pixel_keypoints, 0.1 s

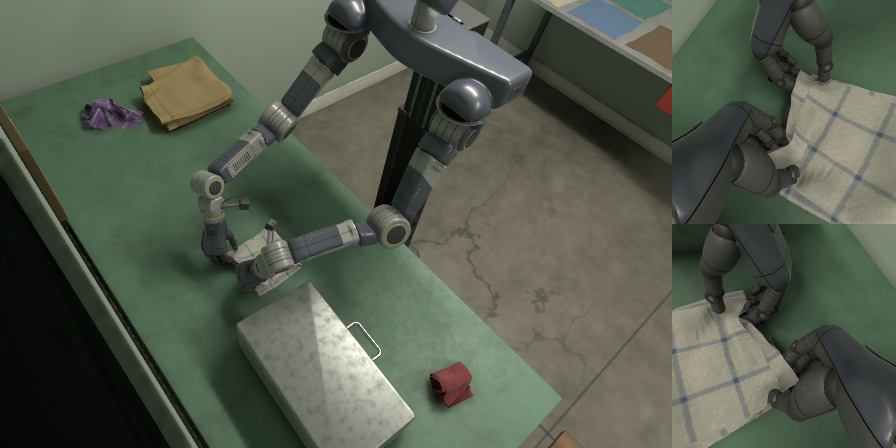R -301 83 1414, 23 39 89, -21 91 -35, 18, tips 15 30 125, 21 63 125, 4 63 126, -13 64 122, -28 66 109. L -217 148 1376, 17 34 93, 98 -10 -15, 17, tips 15 -31 124, 21 -63 125, 4 -63 125, -13 -64 122, -28 -66 109. Base. Camera 2041, 10 -59 -80

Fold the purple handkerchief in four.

R376519497396532498391554495t500500500i500500500m500500500r500500500l500500500 L407561496428578496412580496t500500500i500500500m500500500r500500500l500500500 B500500500
